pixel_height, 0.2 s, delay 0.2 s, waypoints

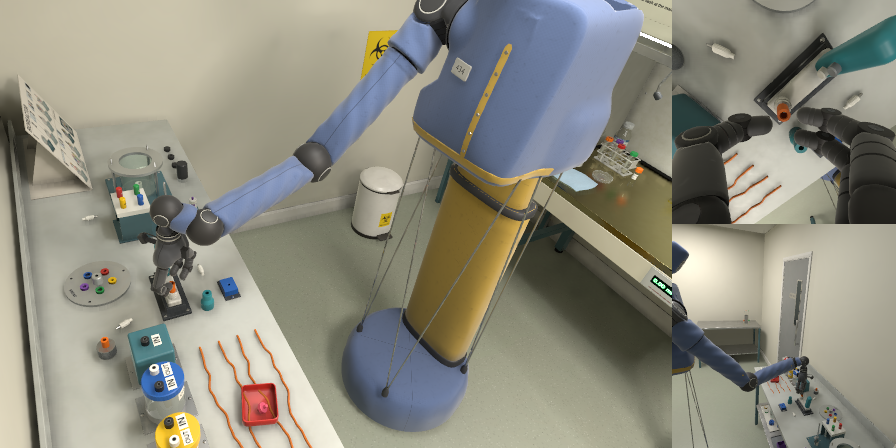R -306 1029 962, -3 100 8, 30 -7 95, 27, tips 0 -25 161, 15 24 162, -15 24 162. Base. Camera 1137, 8 62 78, 99 -14 0

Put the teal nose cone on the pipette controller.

R173281107500500500625t500436517i500561518m500561518 B500500500
